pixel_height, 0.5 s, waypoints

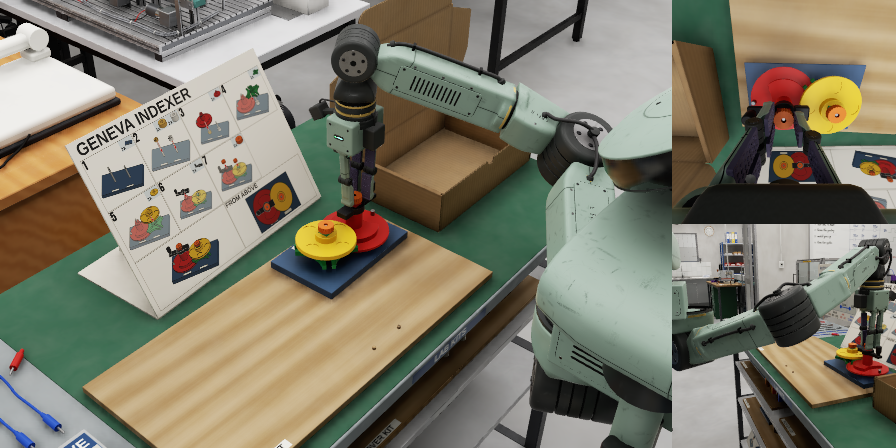R 31 802 1190, 0 100 0, -61 0 -79, 24. Base. Camera 926, 0 59 81, 100 0 0

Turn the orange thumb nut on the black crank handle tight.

R353190125500605500494
